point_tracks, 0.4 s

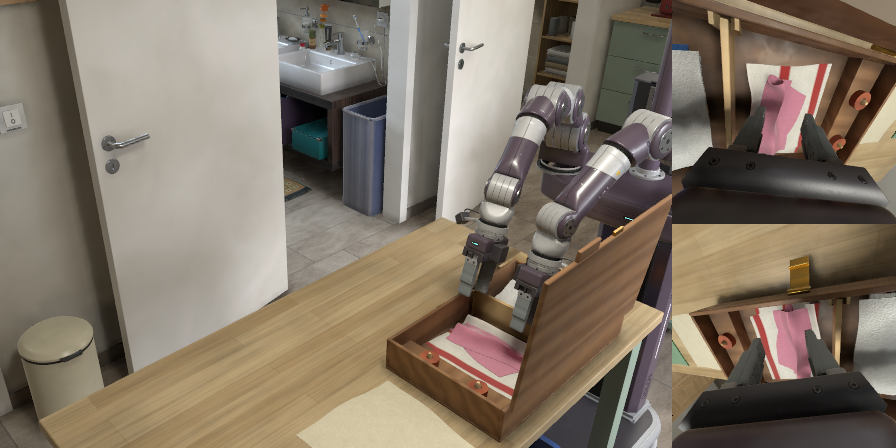R 302 140 1478, -22 94 27, 69 -4 72, 57. L 393 204 1401, -21 94 28, -70 6 -72, 51. Base. Camera 953, 0 -88 -47
0: (488.0, 235.7, 1.445)
1: (462.9, 288.7, 1.450)
2: (482.1, 284.8, 1.505)
10: (541.0, 268.2, 1.367)
11: (515.5, 324.0, 1.375)
12: (532.4, 318.4, 1.426)
base: (0.000, 0.000, 0.000)

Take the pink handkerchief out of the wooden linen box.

0: (487.7, 235.9, 1.445)
1: (462.6, 288.9, 1.450)
2: (481.9, 284.9, 1.505)
10: (535.0, 293.6, 1.374)
11: (511.9, 349.2, 1.391)
12: (530.2, 339.4, 1.441)
